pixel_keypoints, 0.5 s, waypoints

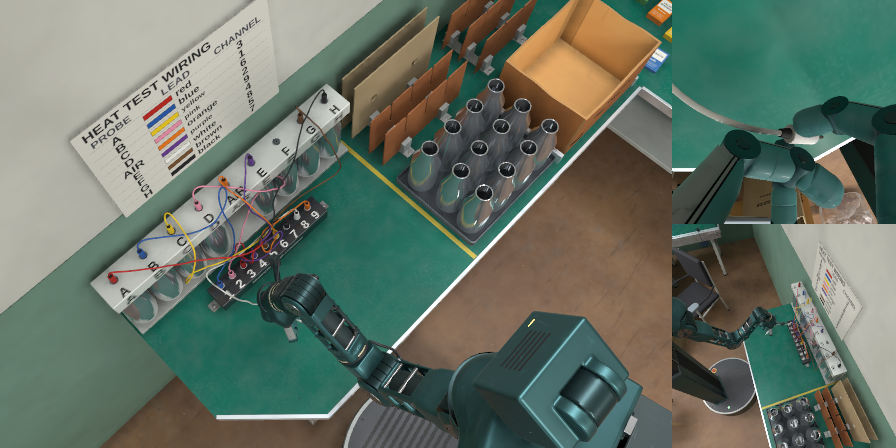R -96 205 1414, 14 40 91, 93 25 -25, 23, tips 0 29 103, 14 8 138, -12 7 134. Base. Camera 1505, 1 -39 -92

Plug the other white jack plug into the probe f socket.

R465559442443563442454572454t500500501i488493491m508496494 B500500500
